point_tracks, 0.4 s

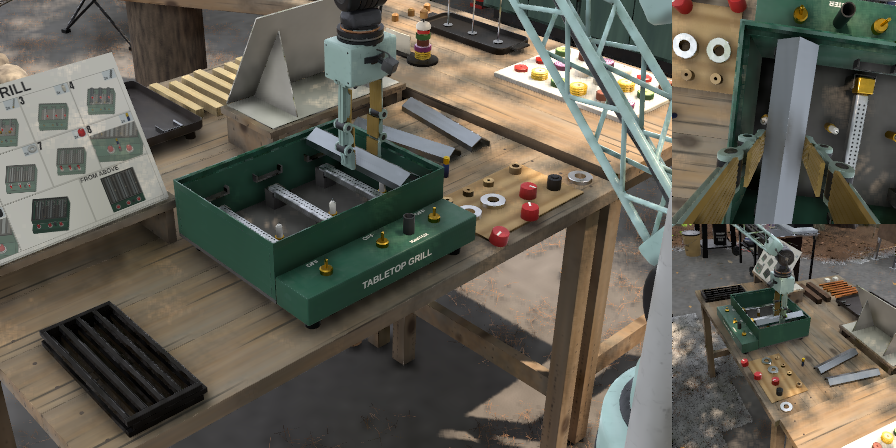R 51 -148 1977, 2 86 51, -76 34 -55, 55. Base. Camera 1043, -2 -86 -51
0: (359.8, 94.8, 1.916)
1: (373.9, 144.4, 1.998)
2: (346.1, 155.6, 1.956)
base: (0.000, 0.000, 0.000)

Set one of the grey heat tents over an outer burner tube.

0: (360.4, 108.9, 1.931)
1: (372.4, 158.1, 2.010)
2: (348.5, 168.1, 1.974)
